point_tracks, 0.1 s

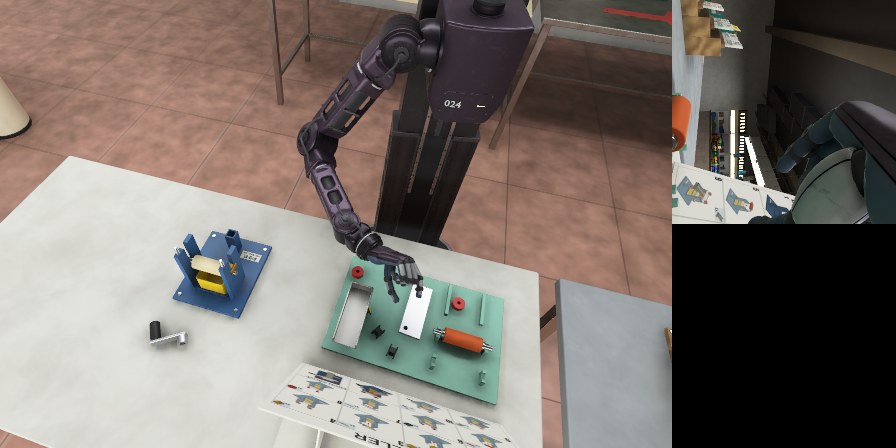R 150 149 824, 21 95 -21, 84 -29 -46, 24, tips 13 13 105, 13 63 105, 5 36 62, -9 33 56, -18 32 50. Base. Camera 860, 3 -60 -80
0: (392.5, 238.9, 0.849)
1: (396.8, 296.0, 0.834)
2: (416.1, 291.7, 0.814)
3: (0.013, 0.013, 0.105)
4: (0.013, 0.063, 0.105)
5: (0.005, 0.036, 0.062)
6: (-0.009, 0.033, 0.056)
7: (-0.018, 0.032, 0.050)
base: (0.000, 0.000, 0.000)

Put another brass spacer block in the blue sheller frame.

0: (404.1, 241.9, 0.869)
1: (395.9, 296.8, 0.857)
2: (413.1, 297.0, 0.832)
3: (0.012, 0.015, 0.105)
5: (0.005, 0.037, 0.062)
6: (-0.009, 0.034, 0.055)
base: (0.000, 0.000, -0.001)
